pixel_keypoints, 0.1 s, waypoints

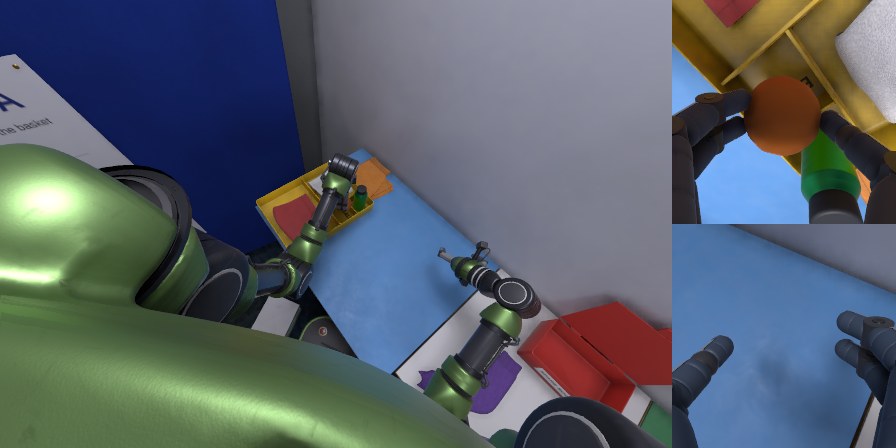R 395 102 725, 26 -19 95, 93 30 -20, 77, tips 0 -48 145, 12 47 147, -12 47 147. L 28 -92 888, -2 58 81, 13 -80 58, 51, tips 0 35 145, 12 -32 146, -12 -35 146. Base. Camera 834, 0 -50 -87

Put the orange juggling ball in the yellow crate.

R631566501t500500500i500500500m500501500 L507433510507458504505474514t500490498i500508498m500509498 B499500500
